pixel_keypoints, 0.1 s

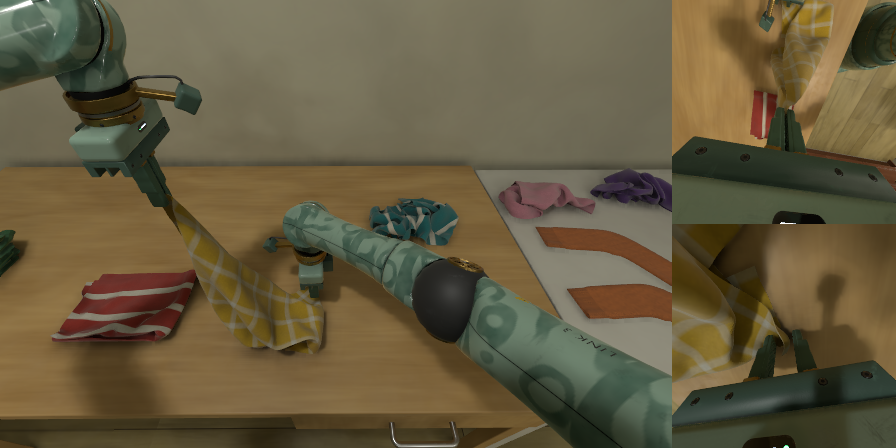R -51 147 687, 1 71 70, -5 -70 71, 25. L -254 -40 424, 0 71 71, 1 71 -71, 2. Base. Head 0 45. Camera 1408, 0 -71 -71

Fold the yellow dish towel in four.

R474544499477602504477583496 L280338500320465496328448504 B500500500 E500500
